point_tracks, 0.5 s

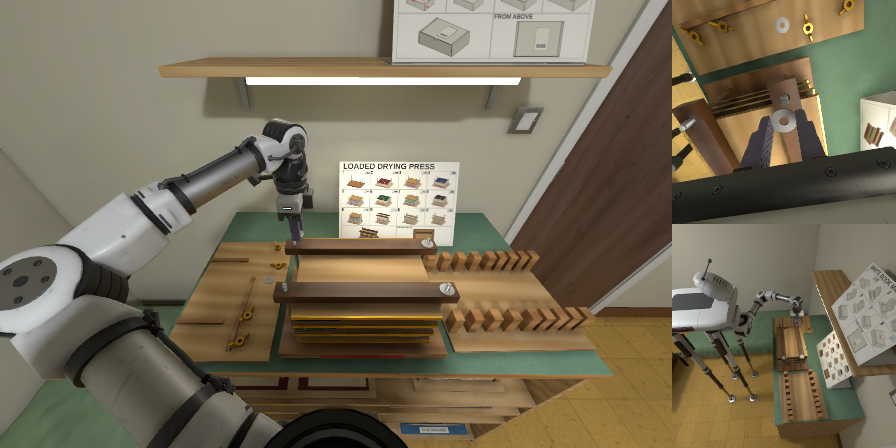R -95 17 577, 0 78 62, 3 -62 78, 27. Base. Head 0 39. Camera 613, 0 -78 -63
0: (290.8, 187.2, 0.502)
1: (295.0, 236.4, 0.559)
2: (298.0, 224.0, 0.596)
base: (0.000, 0.000, 0.000)
head: (0.000, 0.680)

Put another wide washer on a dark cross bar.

0: (287.7, 188.5, 0.508)
1: (292.4, 236.1, 0.567)
2: (295.1, 225.5, 0.599)
